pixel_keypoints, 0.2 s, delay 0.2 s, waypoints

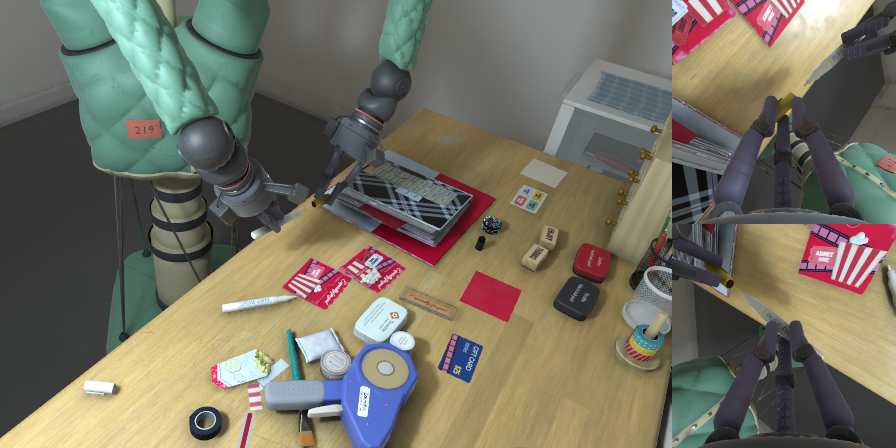R -111 -7 988, 29 44 85, 30 80 -51, 15. L -23 -55 1066, -51 85 14, -49 -16 -86, 18. Camera 1463, 11 -78 -62

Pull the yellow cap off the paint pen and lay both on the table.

R405489538430524532433537541 L505409540474487545479489530
